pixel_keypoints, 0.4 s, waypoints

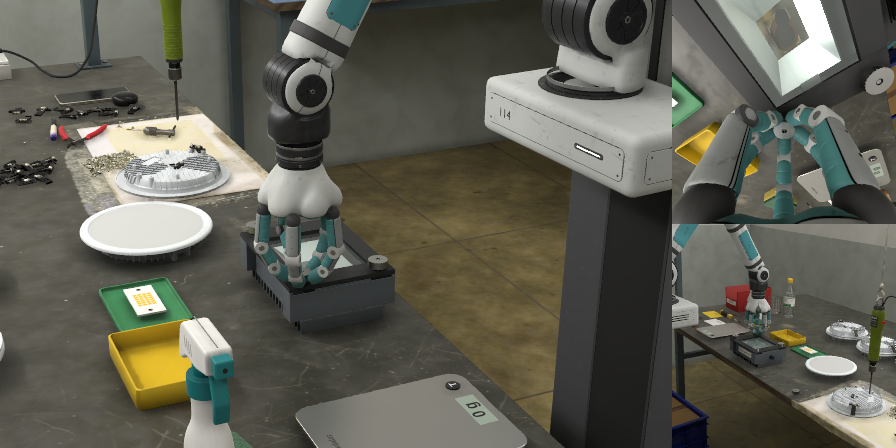R -45 60 1456, 0 92 39, 45 35 -82, 21, tips 0 -17 146, 17 -6 146, 11 15 146, -11 15 146, -17 -6 146. Camera 716, 0 -92 -39

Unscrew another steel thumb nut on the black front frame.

R463439500455566490473569509t500509495i488504494m493490494r507489493l510506494
